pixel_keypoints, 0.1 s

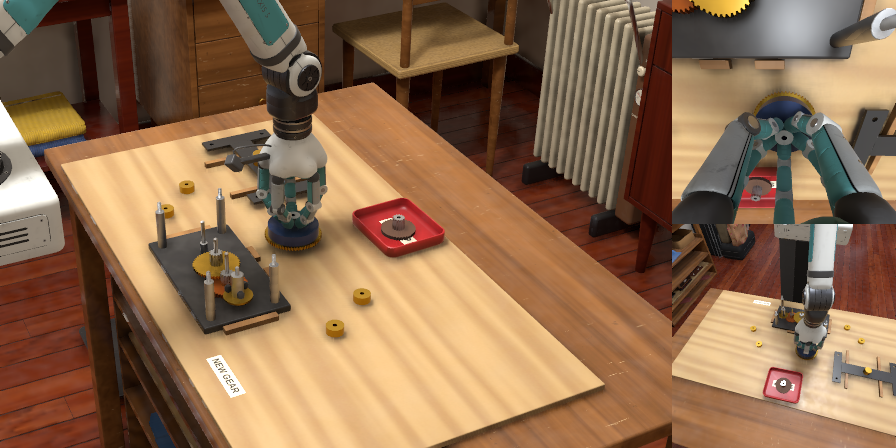R -68 -13 1786, -1 85 52, 46 -46 76, 15, tips 0 -15 146, 15 -6 146, 9 12 146, -9 13 147, -14 -4 147. Base. Camera 1748, 1 -85 -53

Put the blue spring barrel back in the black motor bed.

R451354486449459490455451484t500520488i477510483m484479482r517476480l528508480 B500500500
